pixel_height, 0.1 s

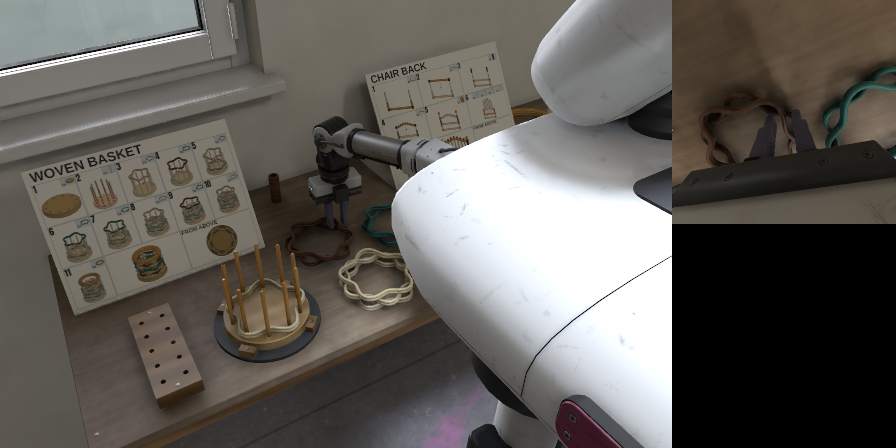R -34 784 1081, 1 100 0, 93 0 37, 23. Base. Camera 813, -3 59 81, 100 5 0

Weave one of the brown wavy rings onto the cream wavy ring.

R336219029500501500477
